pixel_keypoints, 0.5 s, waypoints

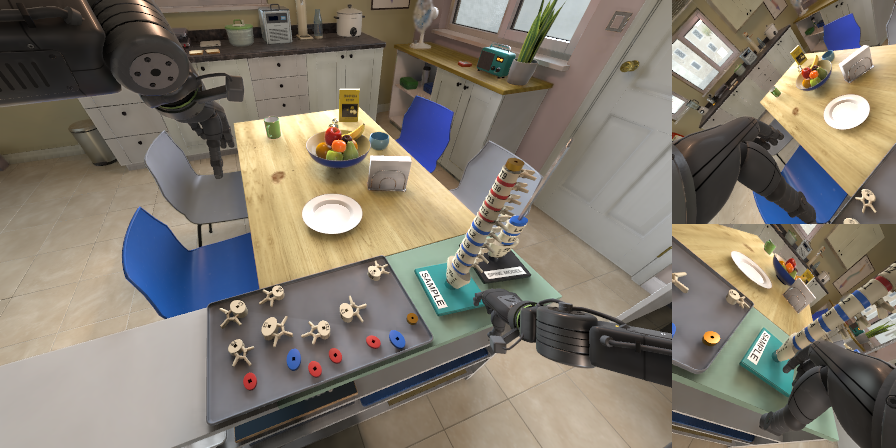R 322 204 580, 6 66 75, -7 -75 66, 39, tips 12 4 104, 13 74 106, 5 37 63, -8 34 55, -18 33 50. L -189 -114 446, 0 72 69, 14 69 -71, 81, tips 13 10 103, 18 -89 104, 3 -90 105, -11 -90 102, -24 -88 86. Base. Head -8 44. Camera 663, 0 -72 -70

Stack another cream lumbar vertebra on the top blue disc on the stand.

R548609555547671529540638527t500500500i500500500m500500500r499501499l500500500 L362280501382422501392377501 B500500500 E500500
